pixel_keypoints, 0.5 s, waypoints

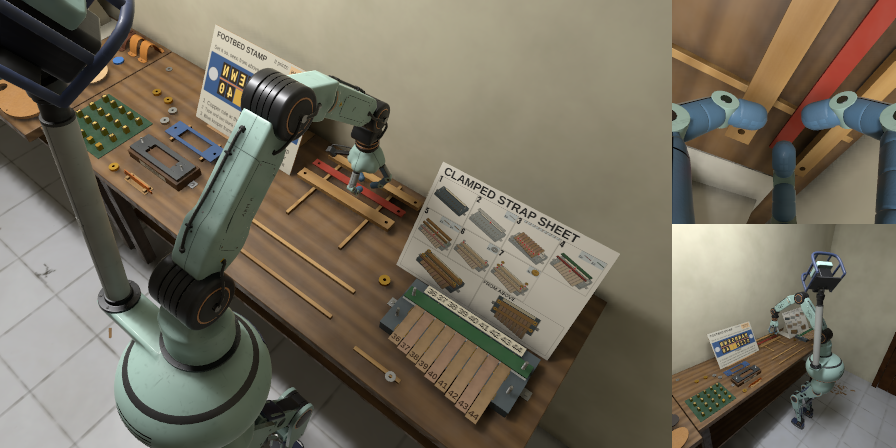R 77 -102 1391, 0 62 78, 63 -61 48, 28, tips 0 -22 133, 19 11 133, -19 11 133. Base. Camera 1954, 0 -61 -79

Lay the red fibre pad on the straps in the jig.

R523382563516437559528420560t500500500i500500500m500500500 B500500500
